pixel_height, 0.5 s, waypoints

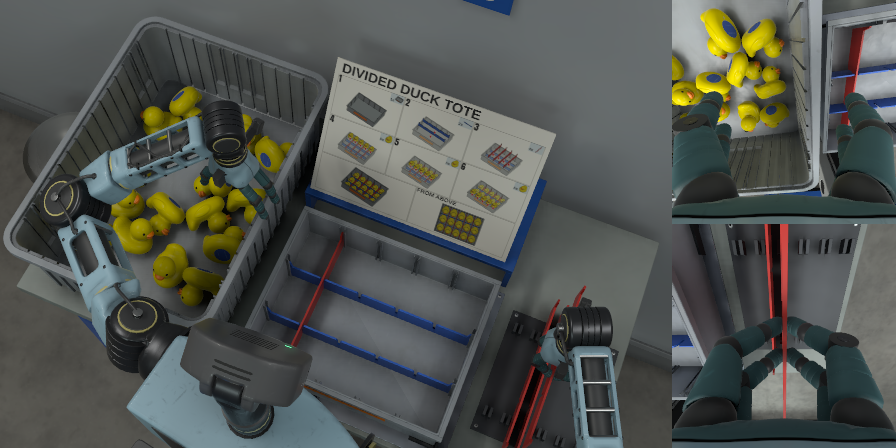R 372 1537 419, 0 100 1, 92 0 -40, 0, tips 18 -6 130, 19 7 130, -19 7 130, -19 -6 130. L -197 1443 726, 0 100 0, 85 0 -53, 112, tips 19 66 131, 19 -66 131, -19 -66 131, -19 66 131. Base. Camera 1699, -1 91 41, 100 1 0

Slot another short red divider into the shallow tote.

R446327168499500500500t500524485i500465473m500464472r500534473 L238188255500500500500 B500500500
